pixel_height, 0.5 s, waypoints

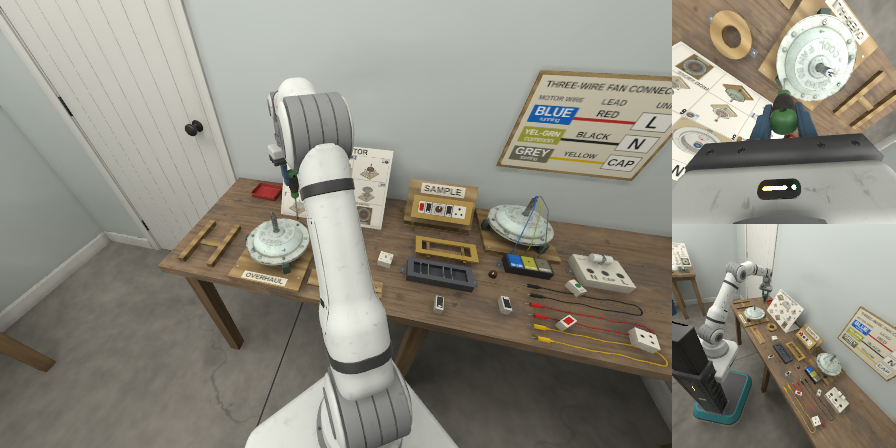R -136 461 707, 0 100 0, -87 0 -50, 31. Base. Head -35 43. Camera 706, 0 68 74, 100 0 0

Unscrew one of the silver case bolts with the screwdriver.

R292180239500500500491 B500500500 E501500
